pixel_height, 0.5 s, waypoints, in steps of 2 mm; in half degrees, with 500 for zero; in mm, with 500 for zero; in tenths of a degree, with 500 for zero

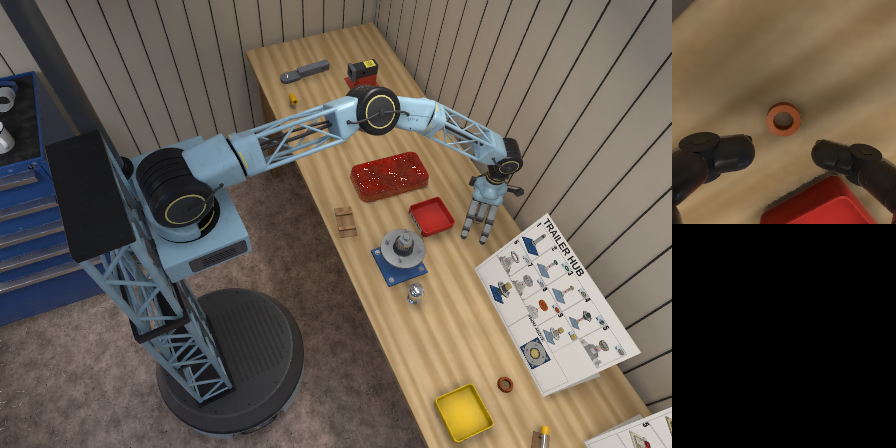R 521 1312 894, -1 100 0, -30 -1 -95, 41, tips 0 -34 158, 30 125 156, 0 31 160, -30 124 158. Base. Camera 2212, 3 85 53, 100 -3 0

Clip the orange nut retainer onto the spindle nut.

R474217426501500499499t500500500i500500500m500500500r500501499 B500500500
